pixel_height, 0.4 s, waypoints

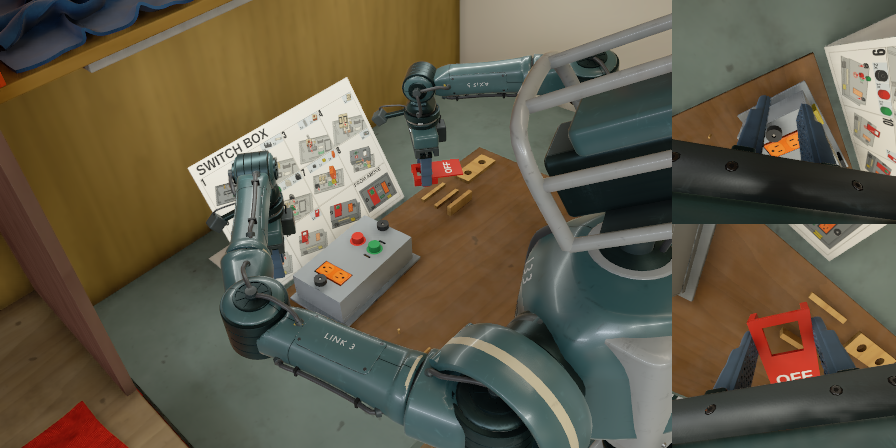R 86 830 1124, 0 100 0, -4 0 100, 53. L -203 814 864, 0 100 0, -10 0 99, 29. Base. Camera 957, -8 64 76, 99 12 0

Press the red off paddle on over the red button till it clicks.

R413177138499443499490 L277263142500500500500 B500500500
